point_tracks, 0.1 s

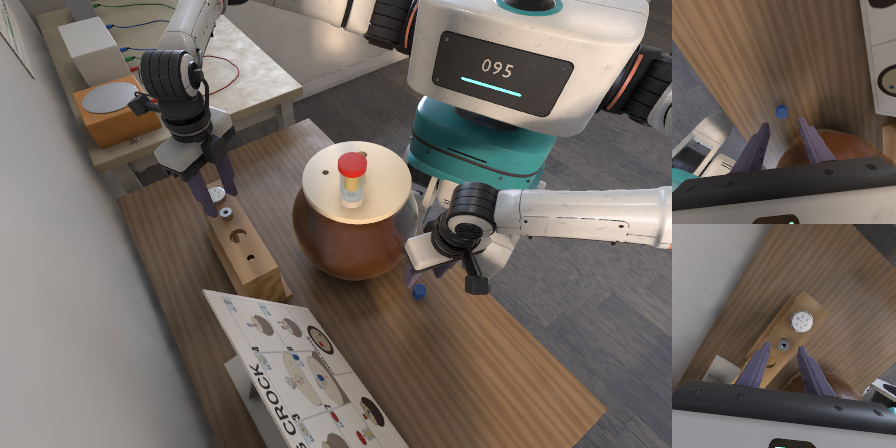R -222 -47 702, 1 60 80, 46 -71 53, 50. L 171 101 712, -4 46 89, -95 27 -19, 53. Base. Camera 1441, -1 -60 -80
0: (200.7, 151.5, 0.606)
1: (208.0, 211.3, 0.683)
2: (230.9, 186.8, 0.720)
10: (440.8, 250.4, 0.606)
11: (405.3, 280.0, 0.705)
12: (439.0, 269.0, 0.719)
base: (0.000, 0.000, 0.000)

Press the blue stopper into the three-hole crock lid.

0: (200.7, 151.4, 0.606)
1: (208.1, 211.2, 0.683)
2: (230.9, 186.7, 0.720)
10: (439.0, 254.6, 0.618)
11: (404.2, 283.5, 0.717)
12: (437.4, 272.9, 0.731)
